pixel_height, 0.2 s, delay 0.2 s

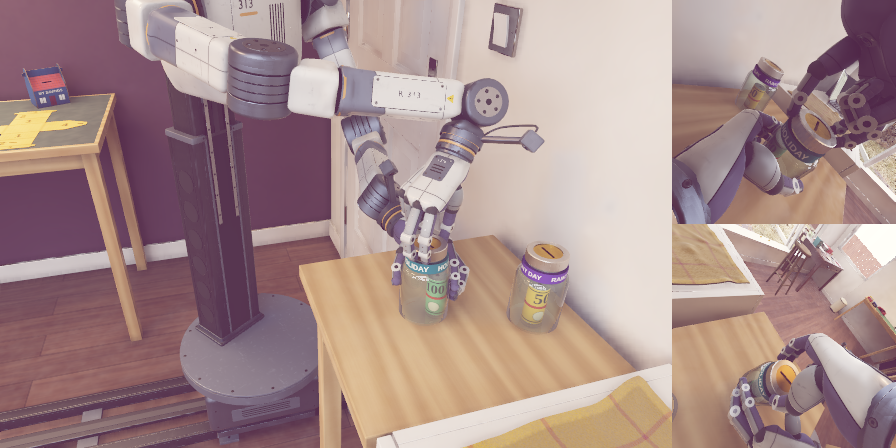R 149 421 662, 0 100 -1, -70 -1 -71, 55, tips 11 12 124, 26 79 125, 8 85 126, -10 43 56, -22 42 51. L 147 493 666, -21 31 -93, -98 1 22, 78, tips 13 1 124, 21 -92 127, 4 -92 126, -12 -92 122, -27 -92 108. Camera 557, 0 50 87, 100 0 0

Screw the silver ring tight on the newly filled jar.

R432245134501501500541t503478499i498526499m499519500r500498505l500499503 L427281063500498501518t502515498i500488498m500486500r500486500l500487494
